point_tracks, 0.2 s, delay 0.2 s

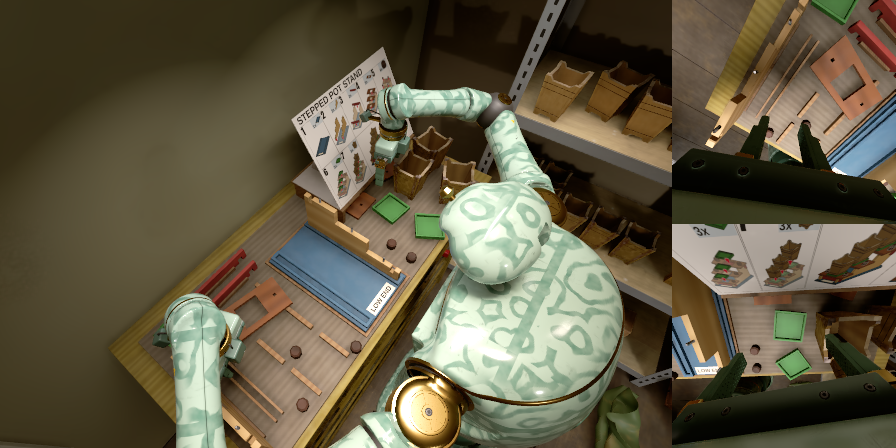R 145 -158 993, 3 58 81, 46 -73 50, 110. L -206 270 705, 3 57 82, 27 -79 55, 41. Base. Camera 1739, -3 -57 -82
0: (391.1, 132.5, 0.895)
1: (377.7, 182.0, 0.960)
2: (395.7, 151.6, 1.025)
10: (212.3, 340.7, 0.607)
11: (237.5, 344.0, 0.721)
12: (224.4, 374.7, 0.688)
base: (0.000, 0.000, 0.000)

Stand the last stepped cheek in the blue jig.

0: (391.0, 132.5, 0.895)
1: (377.6, 182.0, 0.960)
2: (395.6, 151.6, 1.026)
10: (188.1, 384.9, 0.596)
11: (222.2, 384.1, 0.707)
12: (198.6, 411.5, 0.680)
